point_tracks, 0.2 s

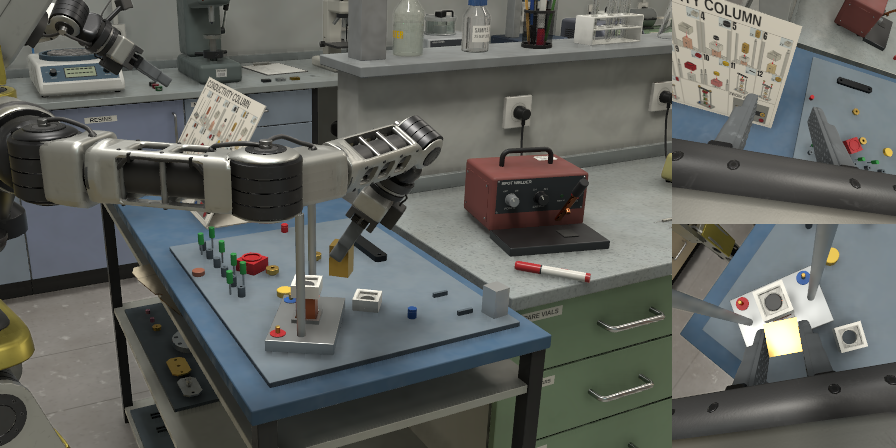R 10 37 1211, -51 74 44, 29 -33 90, 31. L -359 -298 1576, 68 44 59, 51 30 -81, 54. Base. Camera 607, 0 -94 -34
0: (382.7, 188.0, 1.158)
1: (337.0, 252.7, 1.188)
2: (346.1, 240.9, 1.234)
10: (108.2, 42.3, 1.505)
11: (164.4, 79.3, 1.546)
12: (152.5, 73.8, 1.606)
base: (0.000, 0.000, 0.000)

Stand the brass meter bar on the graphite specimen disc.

0: (377.0, 183.5, 1.163)
1: (332.9, 249.0, 1.189)
2: (337.5, 238.9, 1.228)
10: (108.0, 42.3, 1.505)
11: (164.2, 79.2, 1.546)
12: (152.4, 73.8, 1.606)
